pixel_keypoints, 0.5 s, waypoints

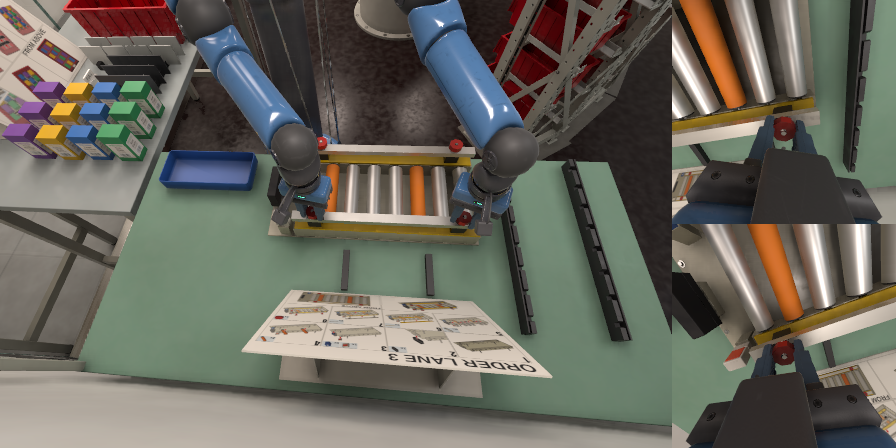R -54 -28 701, 6 43 90, 97 20 -17, 29. L 281 -12 672, 6 43 90, 90 37 -24, 29. Base. Camera 730, -6 -43 -90

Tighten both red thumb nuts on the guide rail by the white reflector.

R468437499474470505478490493 L647446497629501494624478502 B500500500
